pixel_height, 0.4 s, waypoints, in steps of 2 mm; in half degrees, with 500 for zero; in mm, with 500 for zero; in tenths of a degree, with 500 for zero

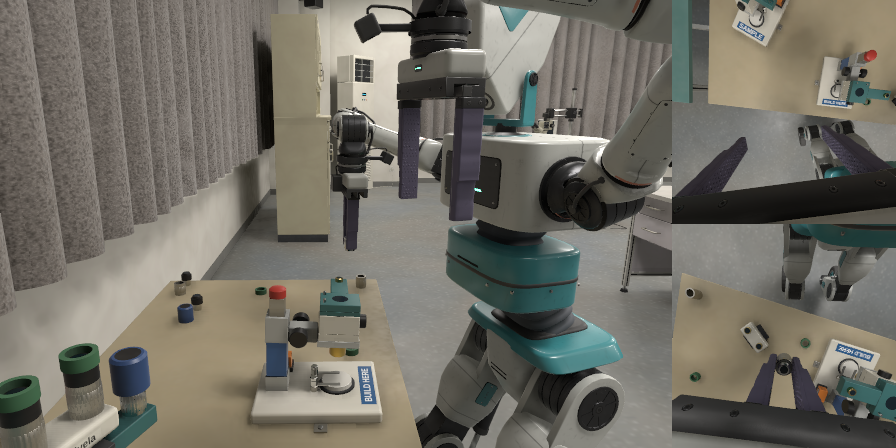R 32 299 1054, -2 100 3, 17 4 -99, 26. L 117 106 566, 0 100 0, -27 0 96, 128. Base. Camera 1284, 0 24 97, 100 0 0

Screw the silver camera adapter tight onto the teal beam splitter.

R342249499500425502475 L431197590500500500500 B500500500
